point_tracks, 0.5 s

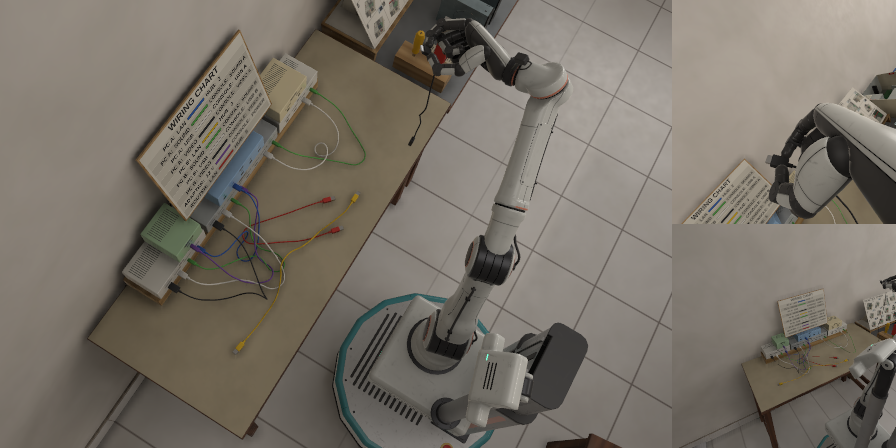R 205 -396 1604, -96 15 23, -7 -94 32, 5, tips 25 46 154, 26 82 157, 10 64 89, -15 61 79, -32 60 72. Base. Camera 1973, 6 -33 -94
0: (476.3, 40.5, 1.576)
1: (424.6, 56.2, 1.600)
2: (423.3, 46.7, 1.608)
3: (0.025, 0.046, 0.154)
4: (0.026, 0.082, 0.157)
5: (0.010, 0.064, 0.089)
6: (-0.015, 0.061, 0.079)
7: (-0.032, 0.060, 0.072)
base: (0.000, 0.000, 0.000)

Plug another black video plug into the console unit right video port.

0: (476.4, 40.5, 1.576)
1: (424.4, 55.2, 1.601)
2: (423.5, 47.7, 1.607)
3: (0.026, 0.053, 0.151)
4: (0.027, 0.075, 0.153)
5: (0.009, 0.064, 0.089)
6: (-0.015, 0.062, 0.079)
7: (-0.031, 0.060, 0.072)
